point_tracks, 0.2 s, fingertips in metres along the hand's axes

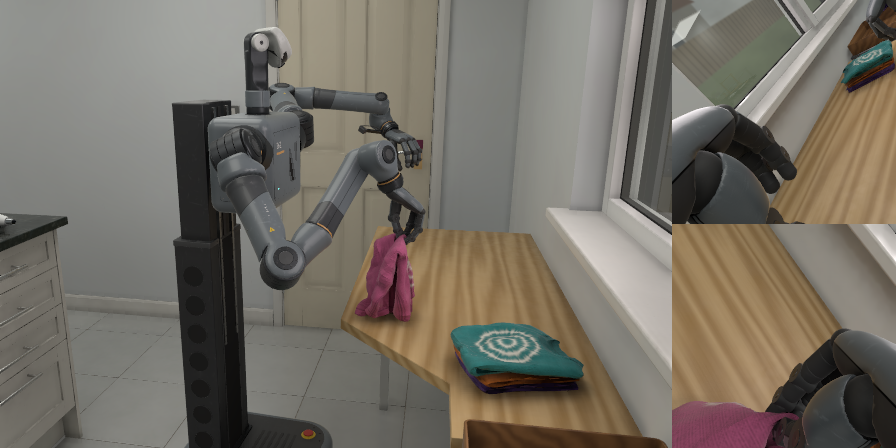R 165 32 1451, -16 96 21, 96 10 28, 0, tips 14 44 121, 24 56 125, 6 58 126, -13 49 121. L 230 -199 1928, 19 98 -3, -52 12 85, 35, tips 16 -21 124, 26 -73 125, 6 -73 125, -15 -73 121. Base. Camera 614, 0 -97 -26
0: (408.9, 189.5, 1.425)
1: (396.3, 235.3, 1.448)
2: (403.6, 236.1, 1.453)
3 thumb: (0.014, 0.044, 0.121)
4 index: (0.024, 0.056, 0.125)
5 middle: (0.006, 0.058, 0.126)
6 ring: (-0.013, 0.049, 0.121)
10: (396.6, 129.2, 1.931)
11: (398.4, 165.7, 1.951)
12: (408.5, 162.2, 1.904)
13 thumb: (0.016, -0.021, 0.124)
14 index: (0.026, -0.073, 0.125)
15 middle: (0.006, -0.073, 0.125)
16 ring: (-0.015, -0.073, 0.121)
base: (0.000, 0.000, 0.000)

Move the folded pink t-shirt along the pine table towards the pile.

0: (419.0, 193.9, 1.429)
1: (405.7, 239.4, 1.452)
2: (413.0, 240.2, 1.457)
3 thumb: (0.022, 0.075, 0.103)
4 index: (0.022, 0.031, 0.113)
5 middle: (0.006, 0.043, 0.119)
10: (396.8, 129.2, 1.931)
11: (398.5, 165.7, 1.951)
12: (408.6, 162.3, 1.904)
13 thumb: (0.017, -0.021, 0.124)
15 middle: (0.006, -0.072, 0.124)
